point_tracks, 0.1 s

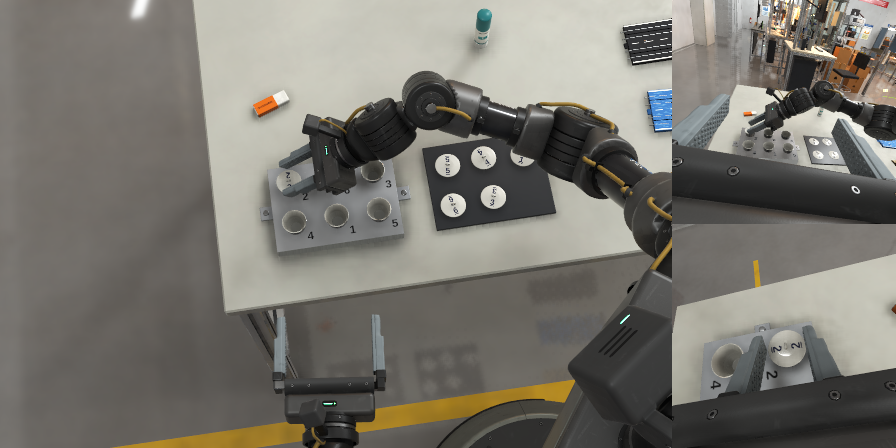R -76 -77 1711, -73 32 61, -14 -93 33, 40. L -10 132 1342, -2 -92 40, 100 -3 -1, 110. Camera 1642, -6 -33 -94
0: (342.3, 149.4, 1.638)
1: (291.1, 193.1, 1.701)
2: (286.5, 159.5, 1.721)
10: (329.3, 418.1, 1.294)
11: (378.1, 324.3, 1.341)
12: (277.2, 327.0, 1.343)

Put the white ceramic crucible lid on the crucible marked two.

0: (344.2, 147.1, 1.629)
1: (292.6, 191.1, 1.692)
2: (288.0, 157.3, 1.712)
10: (329.3, 418.1, 1.294)
11: (378.1, 324.4, 1.341)
12: (277.2, 327.0, 1.343)
